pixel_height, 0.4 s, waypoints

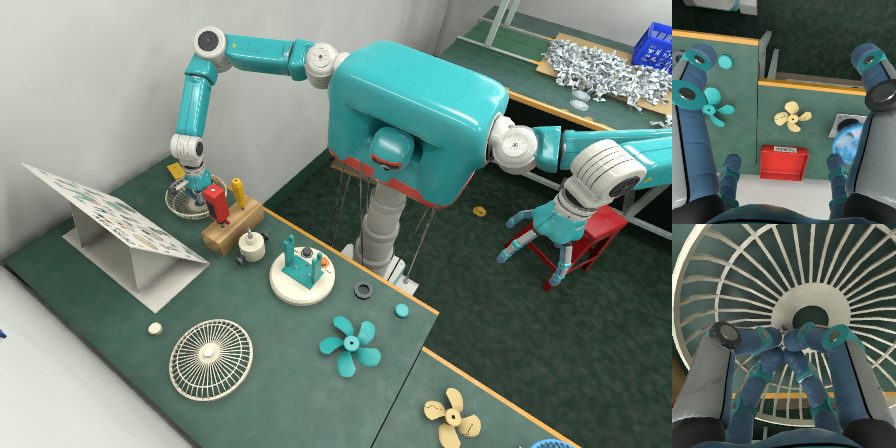R -368 865 774, 0 100 0, -18 -1 98, 7, tips 0 -12 120, 9 0 118, 0 9 119, -9 0 118. L 428 533 386, 0 100 1, 95 0 30, 124, tips 0 69 123, 69 0 124, 0 -69 124, -69 0 124. Base. Camera 901, 6 78 63, 100 -8 0

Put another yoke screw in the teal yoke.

R204199030500499500506t500500500i501500501m500500501r499500501 L531249368500500500501t500499500i500500500m500500500r500500500 B500500500
